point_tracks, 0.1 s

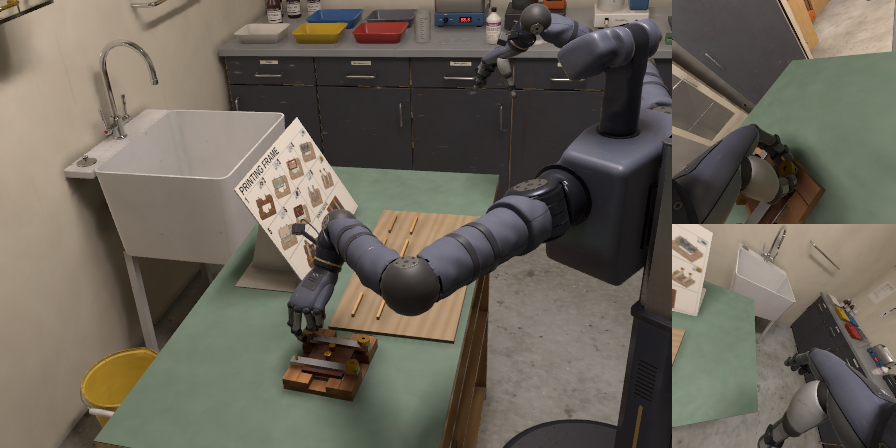R 419 -354 1907, 8 87 49, -65 -33 68, 96, tips 15 -12 123, 21 106 124, 4 106 125, -13 107 122, -28 104 102. L -55 215 1472, 8 86 50, 65 -43 63, 17, tips 15 -31 124, 23 -63 125, 6 -63 126, -10 -40 63, -21 -40 56. Base. Camera 966, -8 -86 -50
0: (495.3, 43.5, 1.848)
1: (512.2, 93.0, 1.868)
2: (476.8, 84.2, 1.947)
3: (0.015, -0.012, 0.123)
4: (0.021, 0.106, 0.124)
5: (0.004, 0.106, 0.125)
6: (-0.013, 0.107, 0.122)
7: (-0.028, 0.104, 0.102)
10: (302.0, 280.1, 1.413)
11: (314.3, 324.0, 1.484)
12: (302.0, 333.5, 1.460)
13: (0.015, -0.031, 0.124)
14: (0.023, -0.063, 0.125)
15: (0.006, -0.063, 0.126)
16: (-0.010, -0.040, 0.063)
17: (-0.021, -0.040, 0.056)
base: (0.000, 0.000, 0.000)

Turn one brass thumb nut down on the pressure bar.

0: (495.4, 43.5, 1.847)
1: (512.3, 93.0, 1.867)
2: (476.9, 84.1, 1.947)
10: (301.8, 280.4, 1.411)
11: (313.3, 327.4, 1.475)
12: (302.9, 330.8, 1.468)
13: (0.016, -0.042, 0.122)
14: (0.023, -0.058, 0.124)
15: (0.006, -0.057, 0.124)
16: (-0.010, -0.040, 0.060)
17: (-0.021, -0.040, 0.054)
